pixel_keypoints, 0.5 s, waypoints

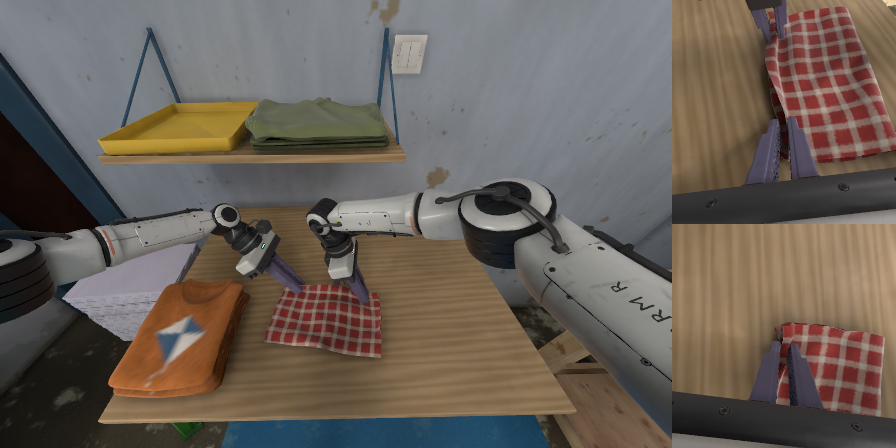R 73 188 595, 37 79 49, -13 57 -81, 12. L -104 169 614, 60 69 39, -13 57 -81, 12. Base. Head 0 40. Camera 1384, 0 -77 -64

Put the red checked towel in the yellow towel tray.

R511559494526600489526612500 L429551494460597500462588489 B500500500
